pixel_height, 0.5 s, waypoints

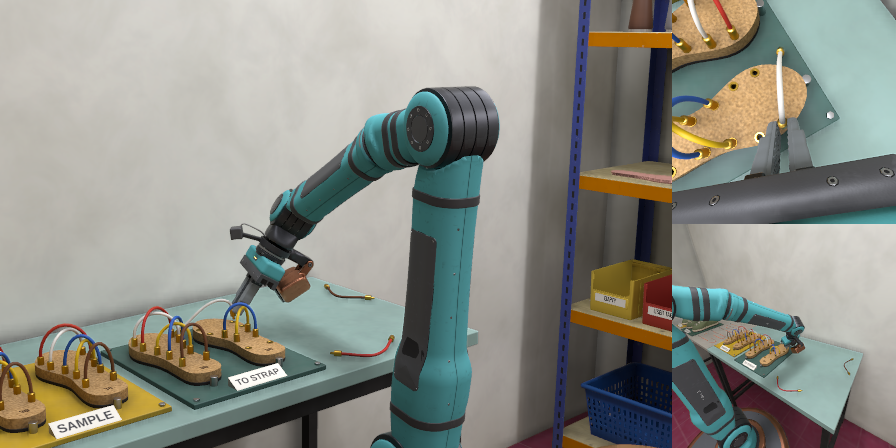R -197 561 1790, -52 85 -11, -39 -12 91, 10. Camera 627, 0 21 98, 100 -1 0

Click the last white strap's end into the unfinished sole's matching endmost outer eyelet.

R237314048500500500490
